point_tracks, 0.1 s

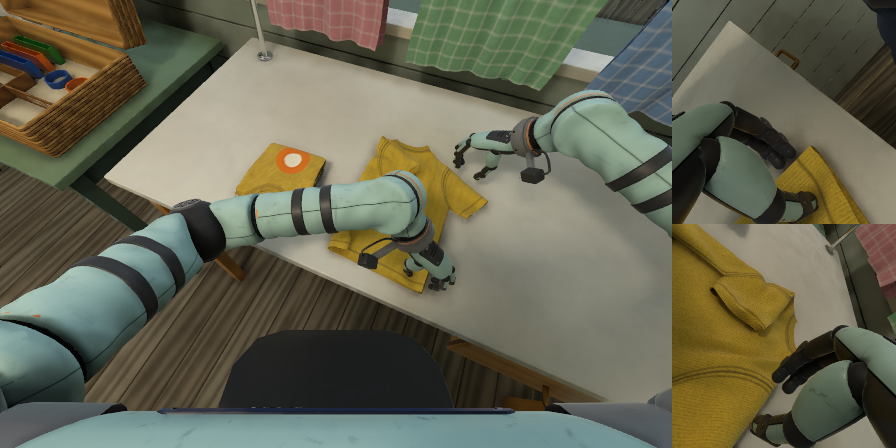R 278 -115 573, 1 47 88, -67 -66 35, 31, tips 12 18 105, 18 61 105, 4 61 105. L 160 101 509, 0 47 88, -89 -40 21, 32, tips 13 -17 104, 18 -61 106, 4 -62 105. Base. Head 0 54. Camera 1349, 0 -47 -88
0: (497.7, 122.6, 0.467)
1: (478.2, 175.2, 0.564)
2: (457.9, 160.9, 0.582)
3: (0.012, 0.018, 0.105)
4: (0.018, 0.061, 0.105)
5: (0.004, 0.061, 0.105)
10: (443.6, 253.0, 0.403)
11: (407.7, 271.2, 0.515)
12: (434.6, 283.5, 0.504)
13: (0.013, -0.017, 0.104)
14: (0.018, -0.061, 0.106)
15: (0.004, -0.062, 0.105)
base: (0.000, 0.000, 0.000)
head: (0.000, 0.950)

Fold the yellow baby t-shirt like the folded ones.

0: (509.1, 138.1, 0.465)
1: (487.3, 188.7, 0.561)
2: (467.2, 173.2, 0.580)
3: (0.013, 0.018, 0.105)
10: (442.0, 253.5, 0.406)
11: (406.8, 271.7, 0.518)
12: (433.8, 284.0, 0.506)
13: (0.014, -0.017, 0.104)
14: (0.018, -0.062, 0.105)
15: (0.004, -0.061, 0.105)
head: (0.002, 0.948)
